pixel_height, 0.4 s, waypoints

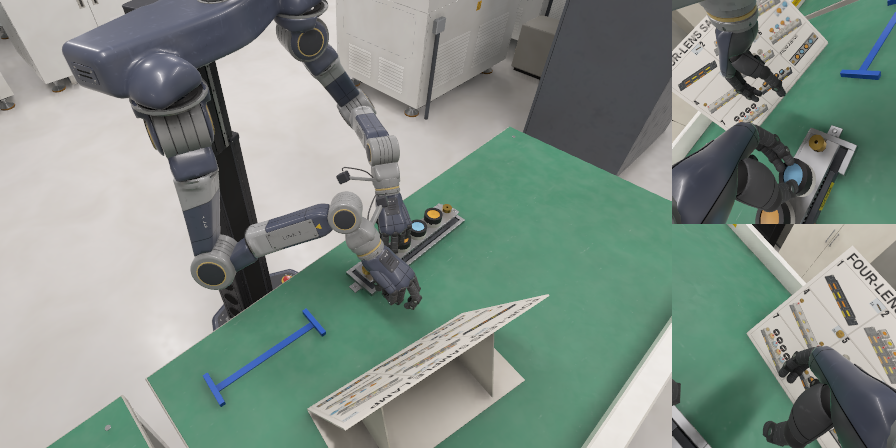R 104 803 557, 0 100 0, 84 0 -55, 59, tips 15 10 125, 23 84 125, 7 84 125, -10 40 66, -21 39 60. L 98 826 717, 0 100 0, -20 0 98, 17, tips 15 -31 125, 24 -63 125, 6 -63 125, -10 -40 66, -22 -39 59. Base. Camera 906, -2 72 69, 100 3 0

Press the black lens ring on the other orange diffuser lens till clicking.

R393293103501500499501t500499500i500500500m500500500r500500500l501501499 L387241086500500500499t500500500i500500500m500499501r500500500l500500500 B500500500
